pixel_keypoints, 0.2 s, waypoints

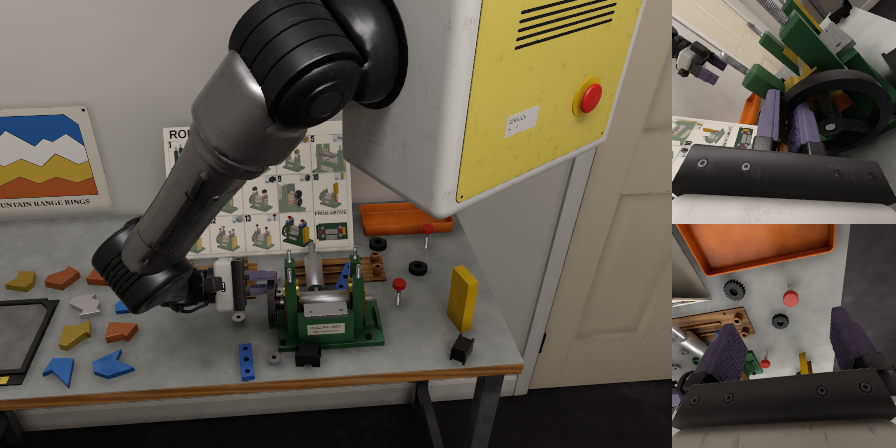R 203 -119 1287, 1 82 57, 100 -6 7, 86. L -125 110 1102, 100 -5 6, 5 100 8, 12. Base. Camera 830, -1 -82 -57

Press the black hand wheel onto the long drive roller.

R594346500 L369590500433603500432566499 B500500500
